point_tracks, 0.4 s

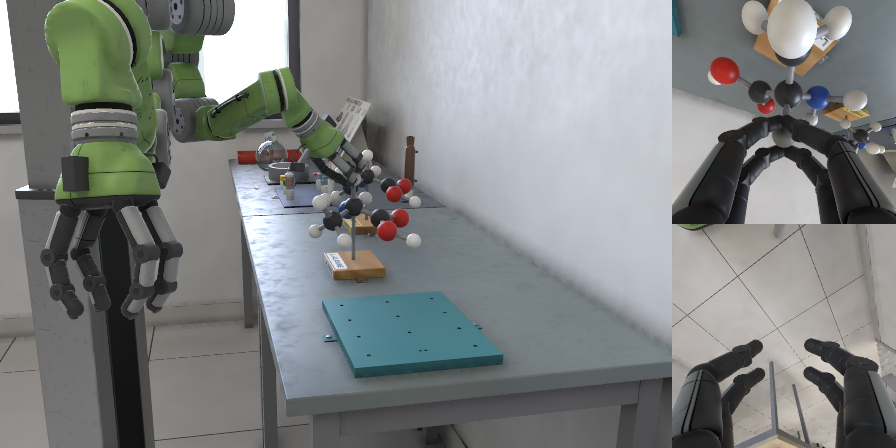R -211 73 626, 6 100 1, 94 -5 -35, 46, tips 18 -31 146, 18 31 147, -18 31 147, -18 -31 147. L 32 -100 1369, 56 59 58, -65 -11 75, 0, tips 19 2 145, 18 -6 146, -18 -5 144, -18 5 146. Base. Camera 444, 0 -97 -26
0: (106.8, 173.6, 0.625)
1: (86.5, 299.5, 0.637)
2: (142.8, 298.9, 0.615)
3: (0.018, -0.031, 0.146)
4: (0.018, 0.031, 0.147)
5: (-0.018, 0.031, 0.147)
6: (-0.018, -0.031, 0.147)
10: (317.0, 136.6, 1.300)
11: (347.1, 174.6, 1.377)
12: (353.5, 175.1, 1.362)
13: (0.019, 0.002, 0.145)
14: (0.018, -0.006, 0.146)
15: (-0.018, -0.005, 0.144)
16: (-0.018, 0.005, 0.146)
base: (0.000, 0.000, 0.000)

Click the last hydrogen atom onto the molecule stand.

0: (106.3, 173.5, 0.625)
1: (85.9, 299.3, 0.637)
2: (142.2, 298.8, 0.615)
6: (-0.018, -0.031, 0.146)
10: (317.1, 140.9, 1.302)
11: (347.1, 178.6, 1.379)
12: (353.5, 179.1, 1.364)
13: (0.018, -0.029, 0.122)
14: (0.018, 0.040, 0.107)
15: (-0.018, 0.037, 0.110)
16: (-0.018, -0.039, 0.107)
